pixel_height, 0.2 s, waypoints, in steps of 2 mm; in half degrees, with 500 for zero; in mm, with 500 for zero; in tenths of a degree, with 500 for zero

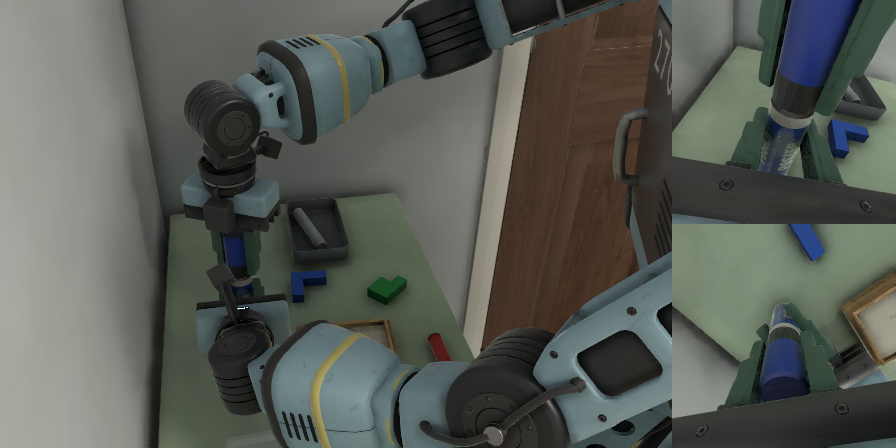R -132 535 693, 0 100 0, 95 -1 -30, 31. L -133 588 698, -16 25 96, 99 0 16, 30. Base. Camera 1405, 0 57 82, 100 1 0

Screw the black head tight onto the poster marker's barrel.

R238261434500555499469 L242289408500500500470 B500500500
